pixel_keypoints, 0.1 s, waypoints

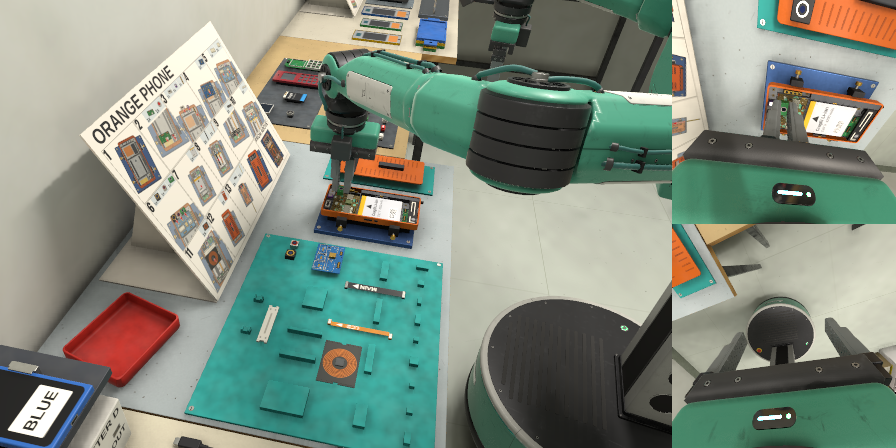R 328 -304 1087, -5 76 64, 34 -59 73, 110. L 10 -72 943, -5 77 64, 98 16 -11, 10. Base. Camera 1406, 6 -76 -64

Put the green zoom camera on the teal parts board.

R671194500 L509348496510438498500435497 B500500500
